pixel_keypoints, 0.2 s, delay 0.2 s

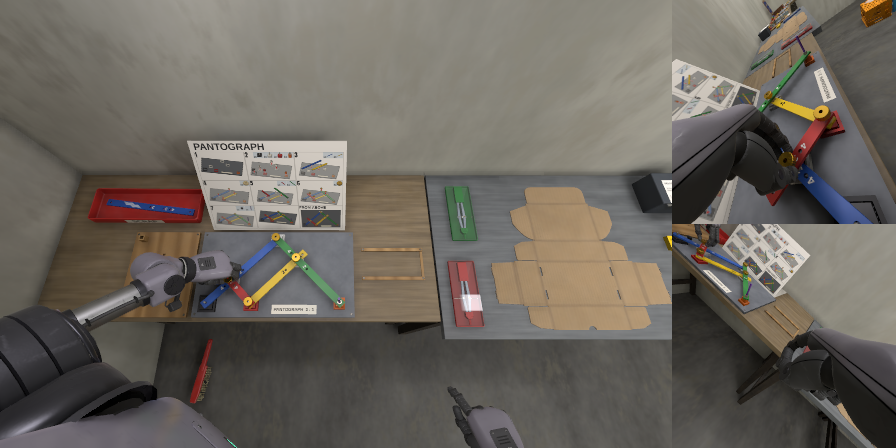R 273 418 664, 0 38 93, -18 -91 37, 0, tips 33 78 95, 26 110 121, 5 40 64, -11 37 59, -27 36 54. L -307 155 897, -1 37 93, -93 33 -14, 17, tips 16 -29 124, 22 -61 125, 5 -61 125, -12 -43 56, -28 -40 51. Base. Head 35 68. Camera 939, 0 -38 -93

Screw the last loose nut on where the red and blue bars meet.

R654815499t500500499i500500500m500500501r500500500l500500500 L376565500388577505395582495t502470488i499516494m500514494r500500501l500500500 B500500500
